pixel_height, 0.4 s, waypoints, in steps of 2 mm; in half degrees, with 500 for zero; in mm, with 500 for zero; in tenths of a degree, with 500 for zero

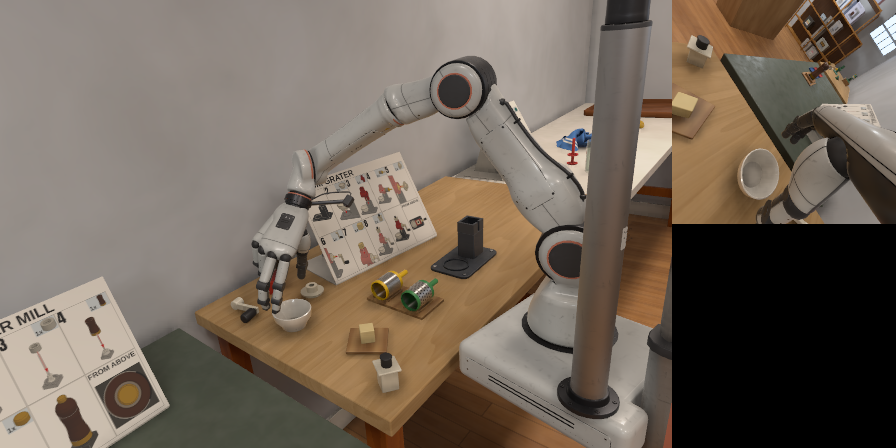R -180 551 996, -19 98 8, -40 0 -92, 127, tips 21 -7 176, 34 141 178, 9 141 178, -14 57 94, -30 56 85. Base. Camera 1480, -4 37 93, 99 11 0

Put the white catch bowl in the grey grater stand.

R290296450500500500486t500508500i500493500m500495500r500500500l500500500 B500500500
